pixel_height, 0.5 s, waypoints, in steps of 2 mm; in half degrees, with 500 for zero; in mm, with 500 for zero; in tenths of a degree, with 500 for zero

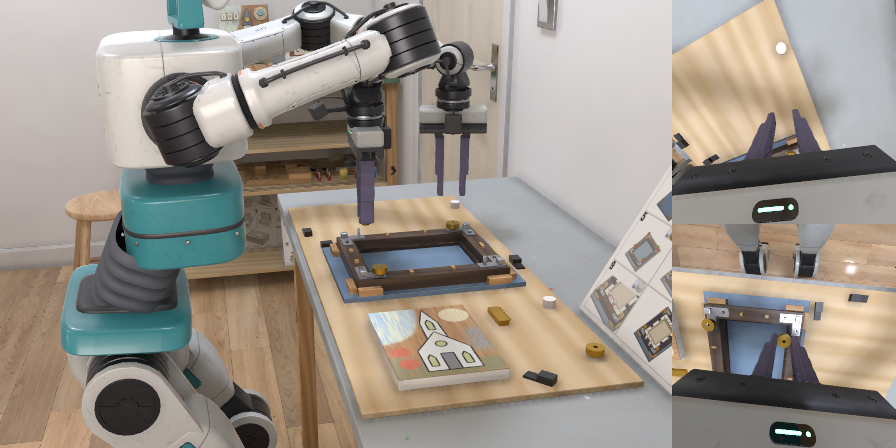R 42 473 1389, -1 100 0, -11 0 99, 24. L 219 480 1555, 0 100 0, 99 0 -11, 32. Base. Camera 1350, -1 33 94, 100 3 0

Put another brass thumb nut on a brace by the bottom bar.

R357213435501499499476 L450188435 B500500500
